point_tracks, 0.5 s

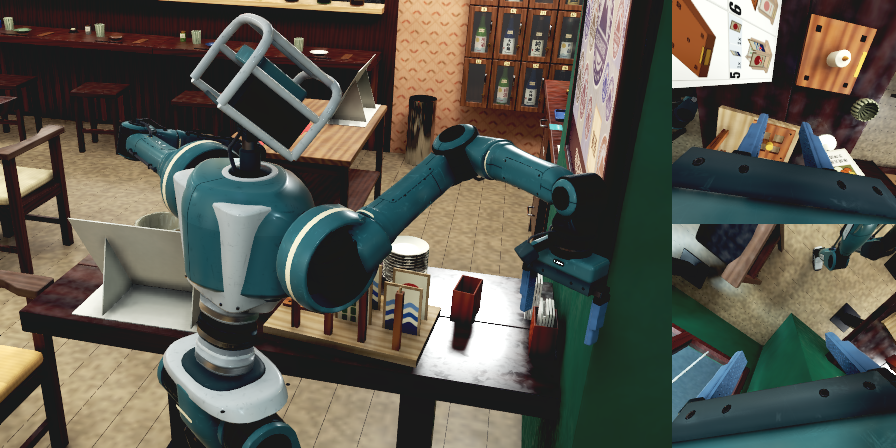R 347 148 1143, -2 91 41, -63 -34 70, 110. L -222 1 1994, -2 90 43, 27 -41 87, 44. Base. Camera 1800, 3 -91 -41
0: (568.9, 249.1, 1.093)
1: (593.3, 336.5, 1.097)
2: (523.3, 300.8, 1.189)
10: (252.3, 182.5, 1.943)
11: (257.9, 218.7, 2.022)
12: (249.2, 228.3, 1.966)
base: (0.000, 0.000, 0.000)

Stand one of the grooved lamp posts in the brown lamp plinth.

10: (272.6, 197.5, 1.854)
11: (278.2, 234.9, 1.933)
12: (268.8, 245.2, 1.877)
